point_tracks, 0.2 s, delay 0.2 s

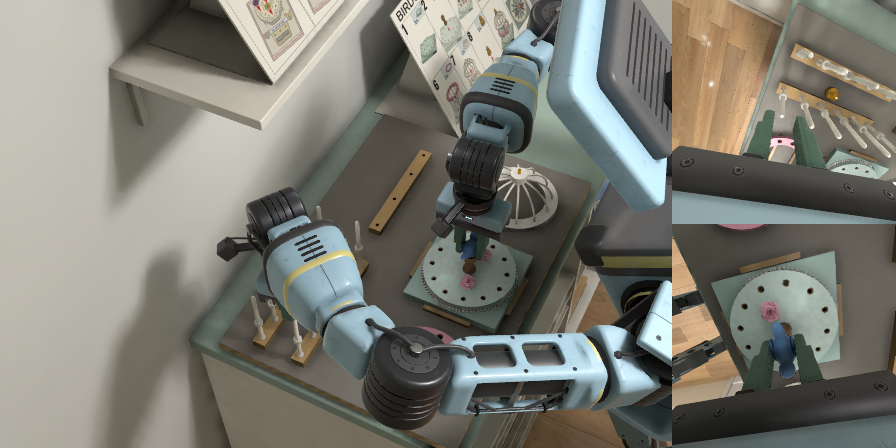R 227 41 1627, 6 64 77, -87 -34 35, 26. L -67 125 1494, 6 65 76, 33 -73 59, 24. Base. Camera 2196, -6 -64 -77
0: (473.2, 200.4, 1.535)
1: (482.3, 251.8, 1.619)
2: (457.3, 242.5, 1.635)
10: (283.3, 255.8, 1.403)
11: (296.6, 292.8, 1.507)
12: (286.3, 315.1, 1.481)
base: (0.000, 0.000, 0.000)

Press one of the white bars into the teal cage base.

0: (473.5, 196.3, 1.527)
1: (487.2, 249.9, 1.608)
2: (453.3, 237.3, 1.630)
10: (286.6, 276.3, 1.437)
11: (299.4, 311.1, 1.542)
12: (289.4, 333.3, 1.515)
